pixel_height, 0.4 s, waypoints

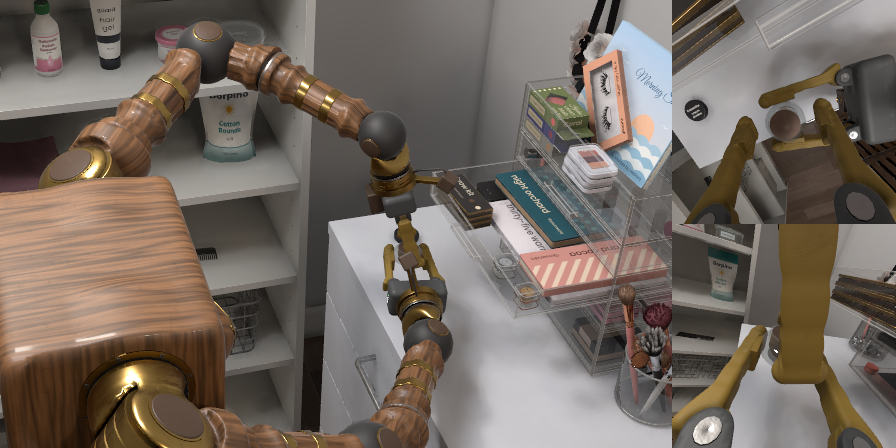R 160 1082 1421, -10 0 100, 100 0 10, 38. L 162 1052 1412, 27 96 3, 10 0 -99, 64. Camera 1180, 3 58 81, 100 -4 0

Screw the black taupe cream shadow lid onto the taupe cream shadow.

R406255098500500500490 L400209163498485506500
